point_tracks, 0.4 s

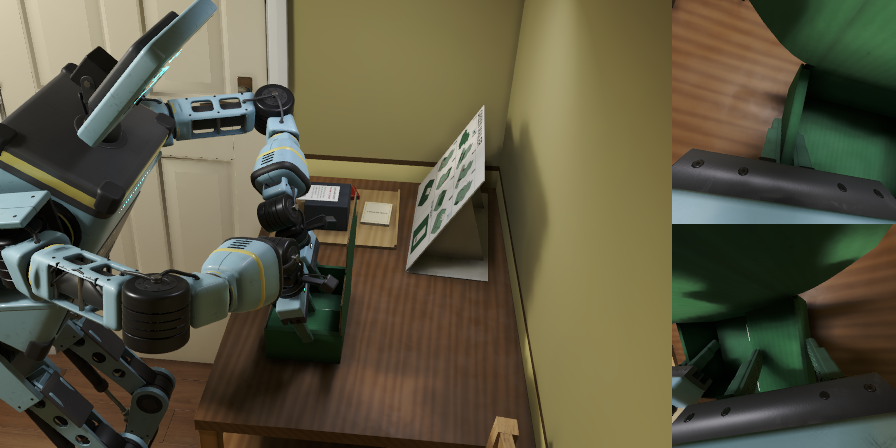R -56 194 1497, 26 66 71, -4 74 -67, 61. L -26 138 1700, 46 77 43, -9 53 -85, 9. Base. Camera 1041, 2 -85 -53
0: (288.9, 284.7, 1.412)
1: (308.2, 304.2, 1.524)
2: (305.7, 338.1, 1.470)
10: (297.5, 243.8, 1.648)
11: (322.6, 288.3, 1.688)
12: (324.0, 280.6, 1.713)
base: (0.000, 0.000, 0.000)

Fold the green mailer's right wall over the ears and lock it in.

0: (287.0, 285.3, 1.456)
1: (312.9, 320.8, 1.539)
2: (308.5, 342.3, 1.484)
10: (297.7, 247.1, 1.653)
11: (323.5, 290.6, 1.694)
12: (324.5, 283.5, 1.716)
